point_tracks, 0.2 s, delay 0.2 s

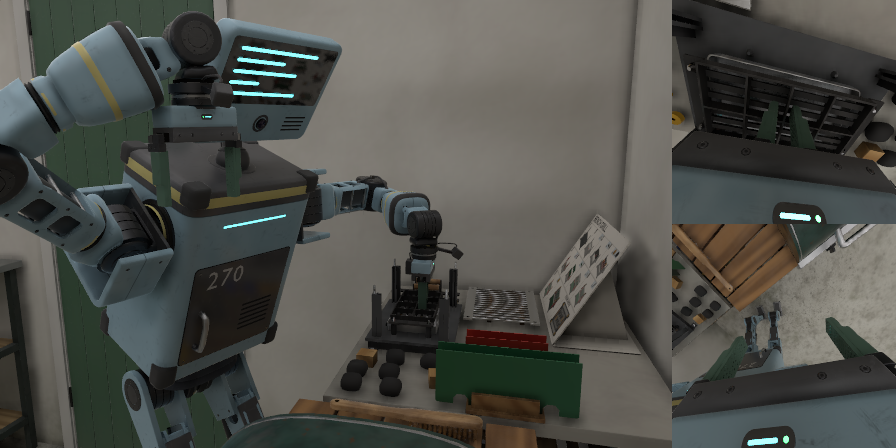R -194 -44 777, 2 98 18, -63 15 -77, 110. L 226 204 1409, 1 98 19, -28 18 -94, 18. Base. Camera 532, -2 -98 -18
0: (194.4, 106.5, 0.756)
1: (234.6, 187.5, 0.827)
2: (160.3, 197.1, 0.727)
10: (422.8, 256.8, 1.386)
11: (421.1, 303.9, 1.391)
12: (422.9, 299.3, 1.427)
base: (0.000, 0.000, 0.000)

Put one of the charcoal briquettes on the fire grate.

0: (194.2, 106.2, 0.756)
1: (234.4, 187.2, 0.827)
2: (160.1, 196.8, 0.728)
10: (423.8, 241.8, 1.358)
11: (422.1, 292.3, 1.345)
12: (424.1, 283.6, 1.415)
